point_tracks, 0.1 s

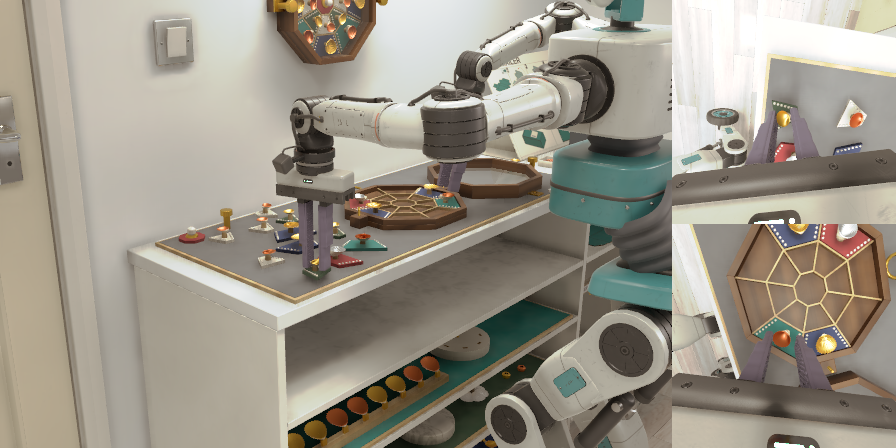R 249 -89 1750, -18 95 24, -39 -29 87, 35. L -34 65 1389, 1 95 32, -89 -14 44, 21. Base. Camera 550, -1 -95 -32
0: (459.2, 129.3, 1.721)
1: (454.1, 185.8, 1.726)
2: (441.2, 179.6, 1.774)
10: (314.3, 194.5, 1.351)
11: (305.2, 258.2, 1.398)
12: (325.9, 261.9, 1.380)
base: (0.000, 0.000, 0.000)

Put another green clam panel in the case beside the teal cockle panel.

0: (464.2, 124.6, 1.750)
1: (462.4, 180.4, 1.754)
2: (446.3, 175.0, 1.798)
10: (319.9, 181.4, 1.361)
11: (312.5, 245.2, 1.408)
12: (329.4, 248.5, 1.391)
